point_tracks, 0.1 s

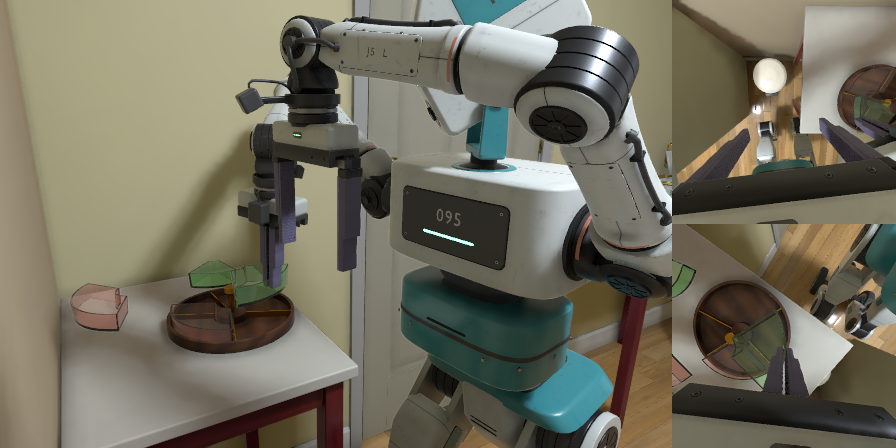R -120 105 894, -4 95 31, 82 20 -53, 5. L -29 31 648, 0 96 28, -61 -22 76, 128. Base. Camera 471, 0 -96 -28
0: (271.1, 217.9, 0.858)
1: (266.3, 276.9, 0.901)
2: (276.1, 280.4, 0.888)
10: (312.6, 157.6, 0.614)
11: (284.9, 232.7, 0.704)
12: (348.3, 260.4, 0.591)
base: (0.000, 0.000, 0.000)

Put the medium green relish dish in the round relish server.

0: (271.1, 224.7, 0.862)
1: (267.2, 283.4, 0.904)
2: (275.1, 286.3, 0.893)
